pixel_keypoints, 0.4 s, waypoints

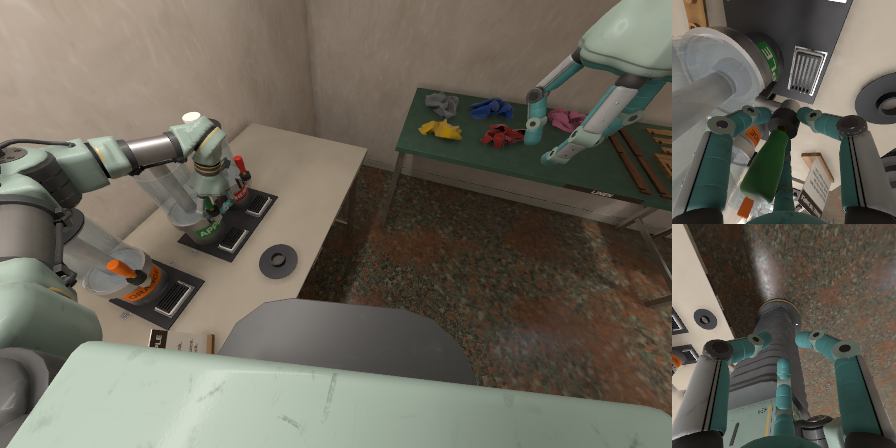R 286 -104 294, 0 59 81, 50 70 -51, 32, tips 0 -24 147, 21 12 146, -21 12 146. L -374 -44 680, -31 64 70, 89 -5 44, 34, tips 0 26 147, 22 -13 147, -22 -12 146. Base. Camera 1530, 0 -59 -81

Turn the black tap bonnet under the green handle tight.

R822203500698367496734396504i500500500m501501499 L371438484383481488371475512t500493498i491505496m508505496 B500500500
